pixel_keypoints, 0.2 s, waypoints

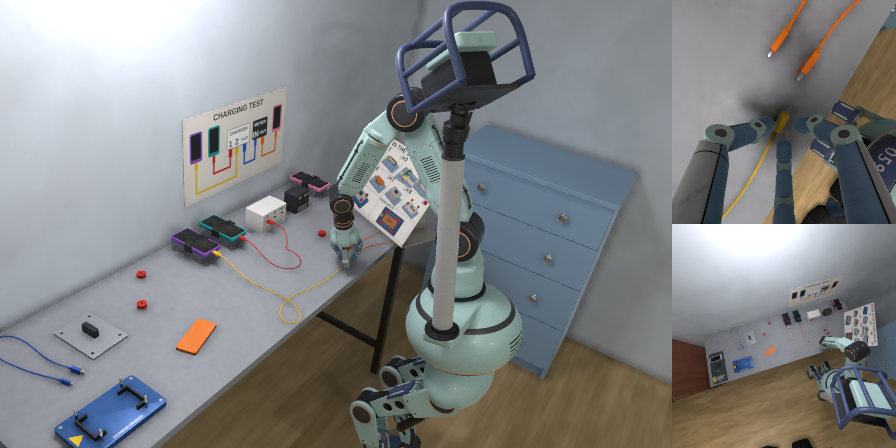R 37 113 1854, 9 75 66, 82 32 -47, 24, tips 0 -20 146, 17 10 146, -17 10 146. Base. Camera 1072, 11 -85 -51

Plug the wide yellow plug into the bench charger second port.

R507511502505549502516555502t500499500i499500500m500500500 B500500500
